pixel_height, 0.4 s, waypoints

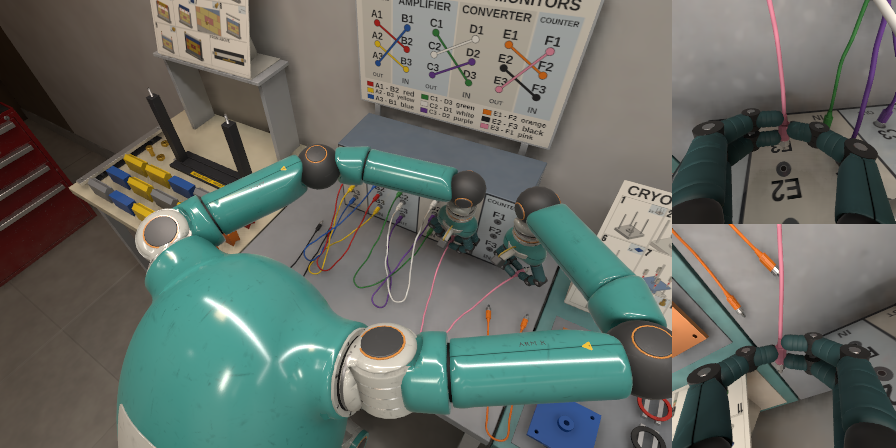R 331 781 523, 9 99 6, -51 -1 86, 3, tips 0 -14 130, 12 5 131, -12 6 132. L 207 786 630, 2 97 23, -78 -13 62, 3, tips 0 11 129, 12 -8 130, -12 -10 131. Base. Camera 868, -7 74 67, 100 10 0

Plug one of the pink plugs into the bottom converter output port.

R514280060500501500497t500512493i500491495m500489493 L450250048500500500497t500487491i500511494m500512493 B500500500
